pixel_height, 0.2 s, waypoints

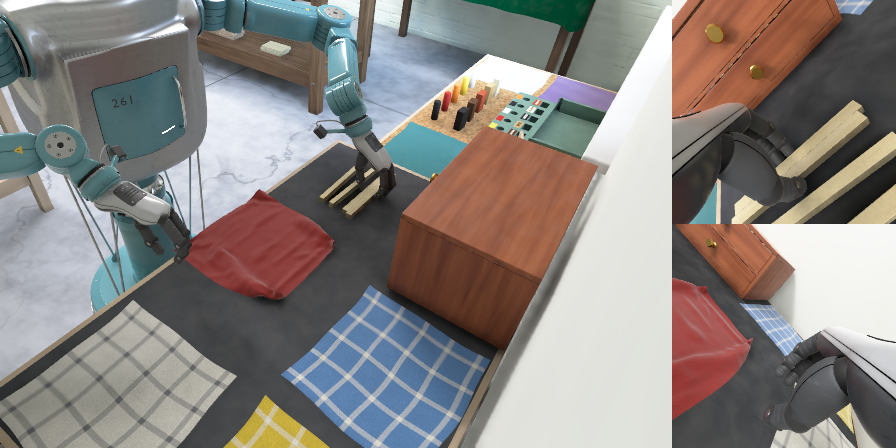R -249 585 567, 24 96 -11, 89 -26 -38, 36, tips 15 21 125, 21 73 125, 4 72 126. L 124 672 876, 0 100 0, -81 0 59, 26, tips 15 -26 124, 21 -67 125, 4 -66 126. Base. Camera 687, 4 67 74, 100 -6 0

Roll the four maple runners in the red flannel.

R169249102500500500499t500500500i500501500m500500500 L369188016500500500484t500501500i500505500m500501499 B500500500
